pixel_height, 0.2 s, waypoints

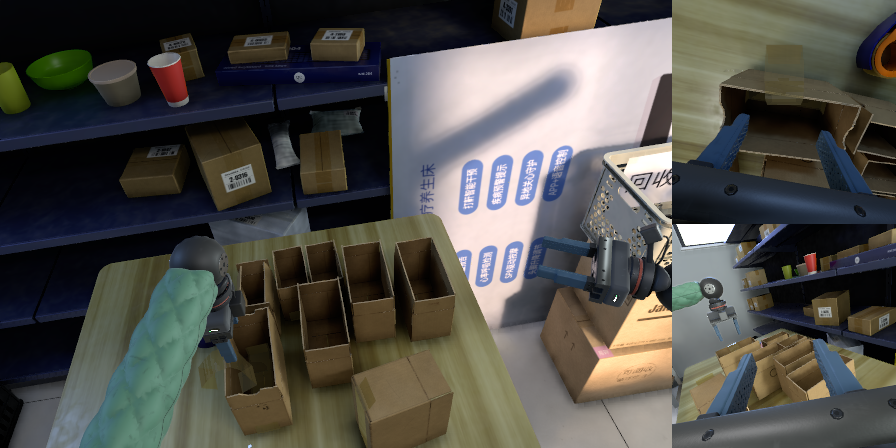R 310 640 553, -92 0 40, 40 0 92, 61. L -264 751 497, 0 100 0, -12 0 99, 73. Camera 979, -6 69 72, 100 9 0

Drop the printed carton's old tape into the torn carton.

R546256340500500500500 L230338222500481500500
